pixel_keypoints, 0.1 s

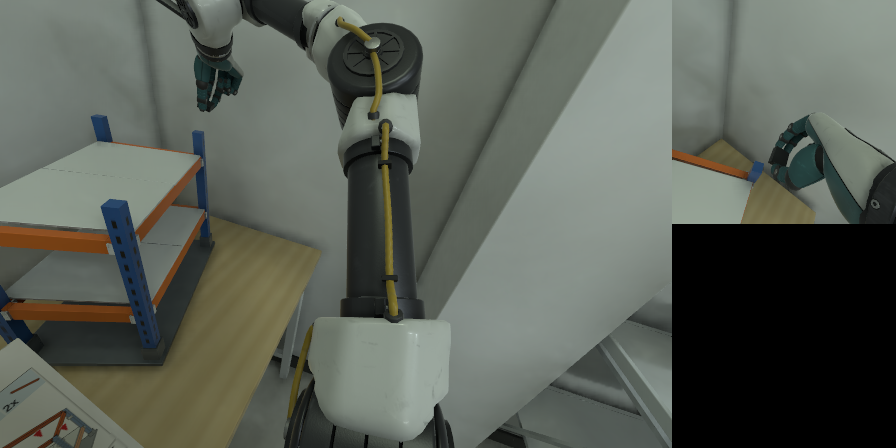R -281 -267 590, -43 67 60, 5 -65 76, 21, tips 15 27 124, 24 63 125, 6 64 125, -9 39 59, -21 38 54. Base. Head -76 29. Camera 555, 19 -83 -53

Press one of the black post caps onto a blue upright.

R372230489362320508366312487t502521493i499491497m500490496r500500500l500501500 B500500500
